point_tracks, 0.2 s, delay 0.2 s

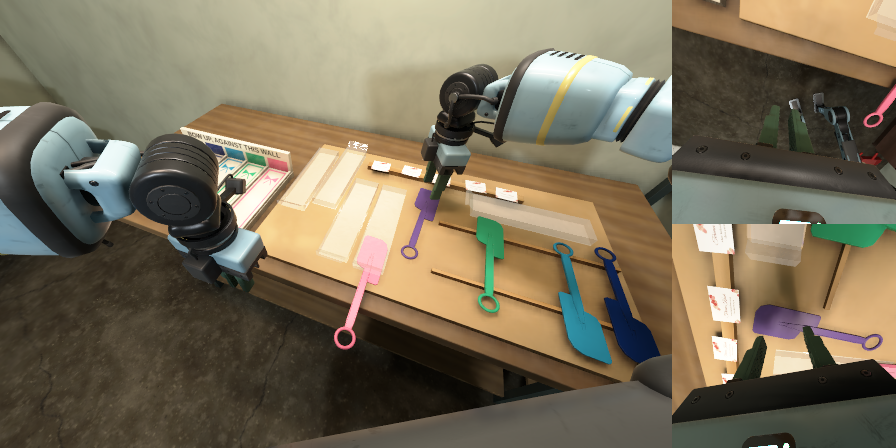R 226 -90 576, 0 66 75, 0 75 -66, 52. L -156 94 404, 0 66 75, 94 26 -23, 14. Base. Head -8 49. Camera 444, 0 -66 -75
0: (449.1, 137.4, 0.486)
1: (427.5, 175.1, 0.600)
2: (435.4, 195.0, 0.552)
10: (212.2, 234.2, 0.314)
11: (248.8, 283.4, 0.400)
12: (231.1, 276.9, 0.408)
base: (0.000, 0.000, 0.000)
head: (-0.141, 0.854)

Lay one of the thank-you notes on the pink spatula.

0: (461.7, 122.5, 0.530)
1: (443.6, 160.2, 0.644)
2: (442.7, 177.3, 0.597)
10: (212.1, 234.2, 0.314)
11: (248.7, 283.4, 0.400)
12: (231.0, 276.8, 0.408)
